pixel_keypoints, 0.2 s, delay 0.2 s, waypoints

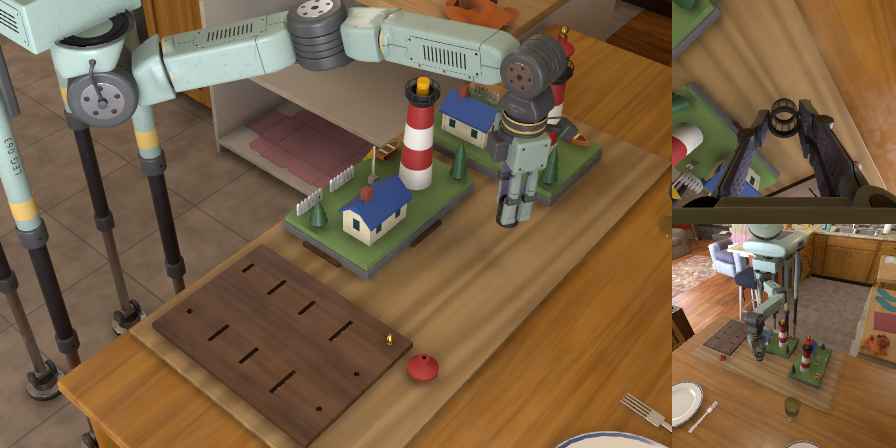R 271 -33 1305, 2 73 68, 25 65 -71, 35. Base. Camera 996, 0 -74 -68

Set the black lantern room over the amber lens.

R656259484640347483653373486 B500500500
